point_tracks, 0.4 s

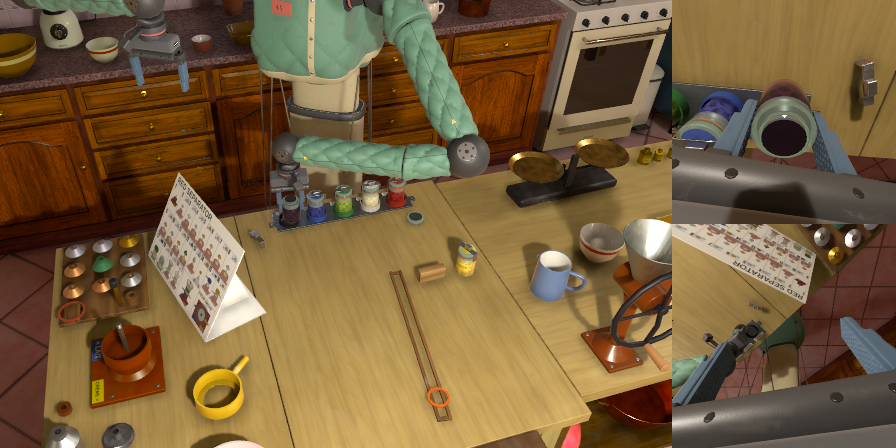R -423 -343 1516, 0 76 65, -96 -17 21, 110. L -138 -56 1900, 1 76 65, -99 10 -11, 53. Base. Camera 1297, 0 -76 -65
0: (151.6, 34.6, 1.438)
1: (185.7, 85.2, 1.502)
2: (137.4, 78.4, 1.529)
10: (287.7, 172.5, 1.822)
11: (277.9, 205.8, 1.896)
12: (301.8, 203.4, 1.904)
base: (0.000, 0.000, 0.000)

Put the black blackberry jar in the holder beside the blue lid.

0: (151.6, 34.7, 1.437)
1: (185.6, 85.2, 1.502)
2: (137.3, 78.4, 1.529)
10: (285.5, 170.7, 1.852)
11: (277.6, 203.6, 1.925)
12: (297.9, 201.0, 1.934)
base: (0.000, 0.000, -0.001)
